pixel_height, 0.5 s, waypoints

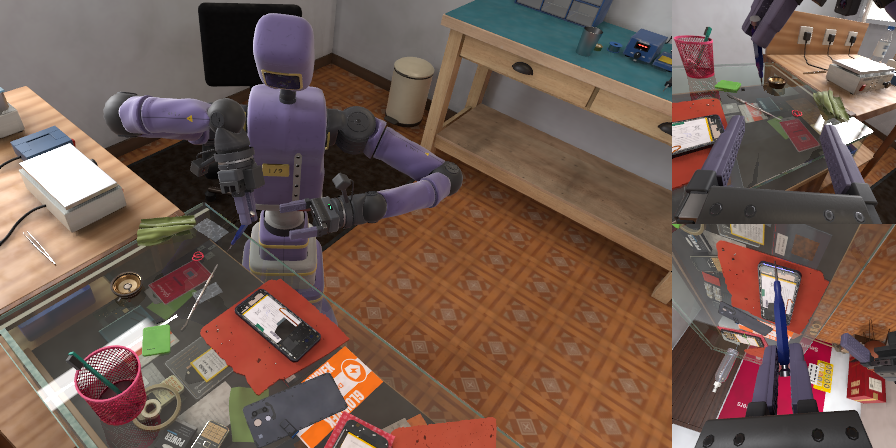R -103 620 644, 24 86 -46, 43 33 84, 10. L -28 685 707, -95 0 -33, -33 0 95, 68. Camera 788, 6 69 72, 100 -9 0

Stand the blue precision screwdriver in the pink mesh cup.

R227224186486538483490 L295219103500500500500
